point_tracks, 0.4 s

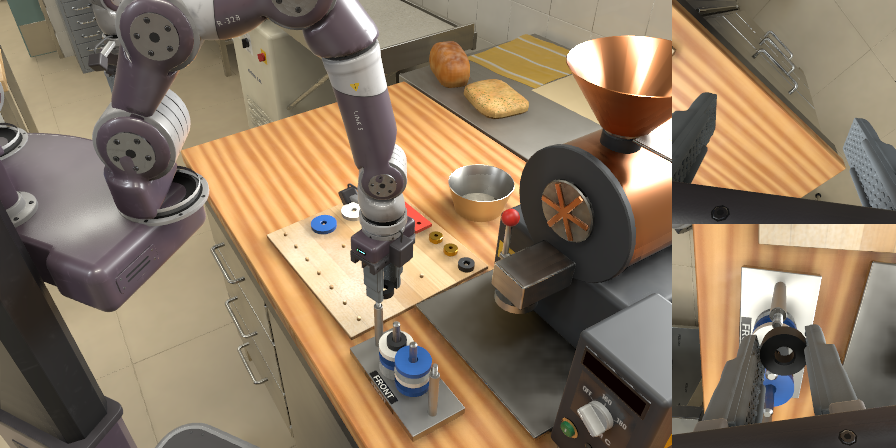R 76 99 946, 6 77 64, 70 -48 52, 32. L -382 -233 1171, 7 78 63, -89 -23 38, 94. Base. Camera 847, -7 -77 -63
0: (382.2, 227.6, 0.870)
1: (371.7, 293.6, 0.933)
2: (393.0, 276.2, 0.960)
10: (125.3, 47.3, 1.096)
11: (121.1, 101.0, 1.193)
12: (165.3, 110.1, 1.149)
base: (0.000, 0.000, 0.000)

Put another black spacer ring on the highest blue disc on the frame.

0: (409.8, 264.0, 0.814)
1: (402.8, 324.6, 0.886)
2: (413.6, 319.0, 0.894)
10: (125.5, 47.2, 1.096)
11: (121.3, 100.9, 1.193)
12: (165.5, 110.0, 1.149)
